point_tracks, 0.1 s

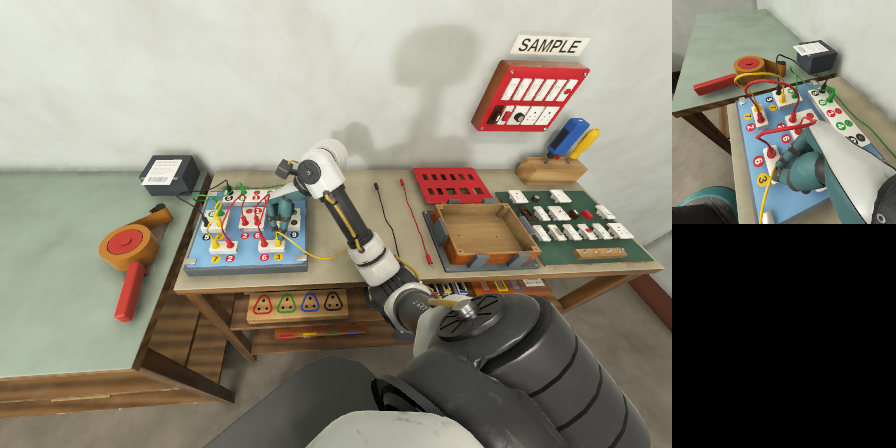R -144 21 618, -17 94 30, -81 -31 50, 0, tips 14 34 126, 17 49 125, 7 45 63, -10 43 56, -22 42 51. Base. Head -38 46. Camera 578, 5 -64 -77
0: (281.1, 182.9, 0.583)
1: (278.6, 233.0, 0.613)
2: (272.9, 230.4, 0.623)
3: (0.014, 0.034, 0.126)
4: (0.017, 0.049, 0.125)
5: (0.007, 0.045, 0.063)
6: (-0.010, 0.043, 0.056)
7: (-0.022, 0.042, 0.051)
base: (0.000, 0.000, 0.000)
head: (-0.662, 0.806)

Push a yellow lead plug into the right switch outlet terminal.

0: (280.9, 182.8, 0.583)
1: (278.4, 232.9, 0.614)
2: (272.7, 230.3, 0.623)
3: (0.015, 0.043, 0.123)
4: (0.017, 0.049, 0.124)
5: (0.007, 0.045, 0.067)
6: (-0.010, 0.042, 0.059)
7: (-0.021, 0.041, 0.054)
